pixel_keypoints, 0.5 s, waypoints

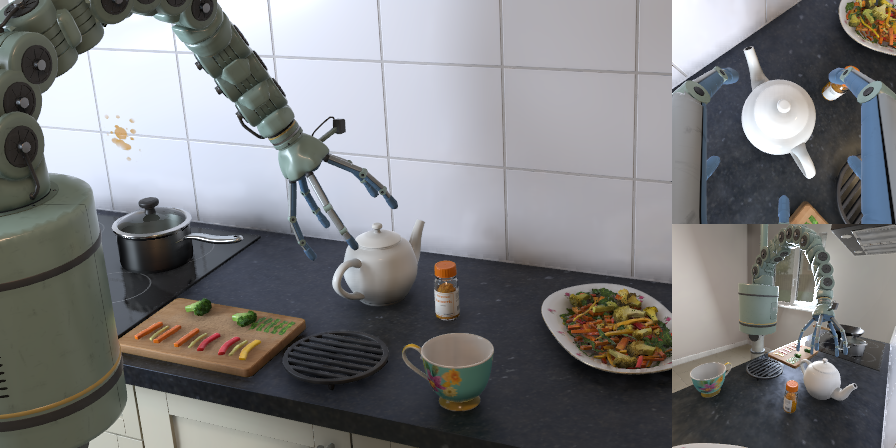R 28 -1 2073, 56 75 34, -46 63 -63, 173, tips 0 -93 192, 88 -29 192, 54 75 192, -54 75 192, -88 -29 192. Camera 918, -8 -93 -37

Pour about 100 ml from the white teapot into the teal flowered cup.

R499468516556493514513590517t500501500i499500499m500500499r500500499l501500499
